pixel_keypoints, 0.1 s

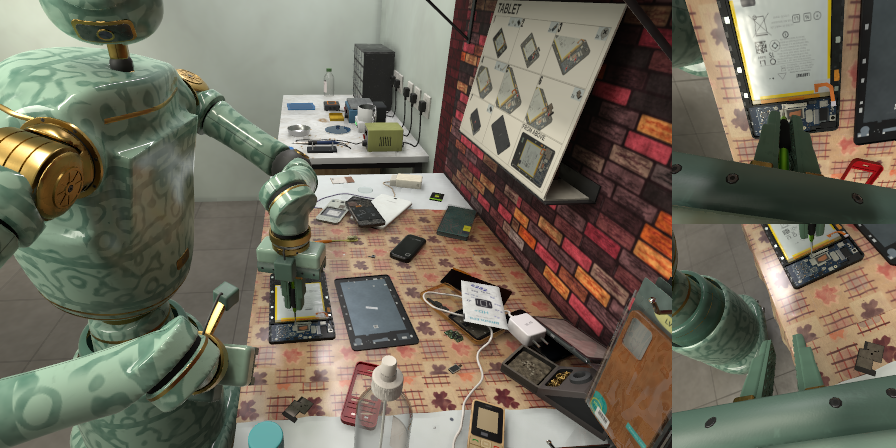R -155 207 621, 5 32 95, 100 6 -7, 20. L -76 142 765, 0 88 48, 97 11 -20, 10. Base. Camera 553, 1 -88 -48

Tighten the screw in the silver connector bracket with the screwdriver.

R367705500 L454532501463615503452613501 B500500500
